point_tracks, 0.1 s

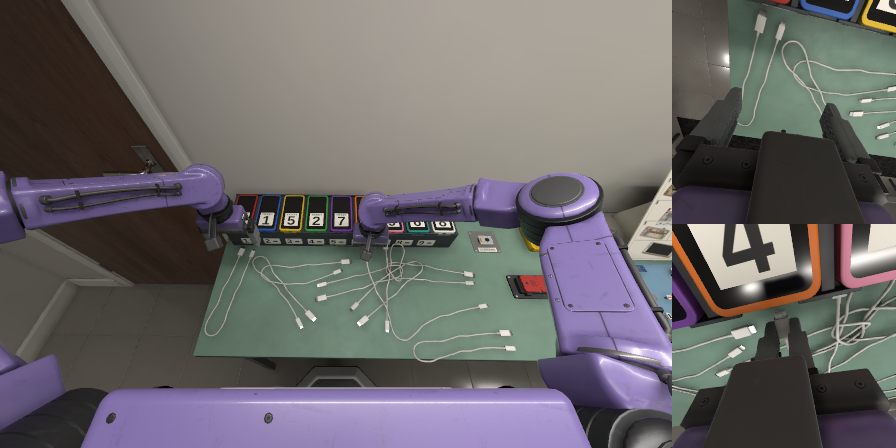R 96 88 783, 1 59 81, 100 4 -4, 15. L -258 45 656, 0 57 82, 100 0 0, 94. Base. Head 0 55. Camera 1542, 0 -57 -82
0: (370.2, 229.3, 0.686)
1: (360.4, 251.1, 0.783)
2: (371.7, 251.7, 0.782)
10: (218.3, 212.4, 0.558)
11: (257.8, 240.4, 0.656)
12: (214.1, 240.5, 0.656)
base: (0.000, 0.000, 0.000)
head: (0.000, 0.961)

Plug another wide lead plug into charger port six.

0: (366.7, 227.7, 0.702)
1: (359.7, 249.4, 0.799)
2: (366.0, 249.5, 0.799)
10: (218.5, 212.4, 0.558)
11: (258.0, 240.4, 0.656)
12: (214.2, 240.6, 0.656)
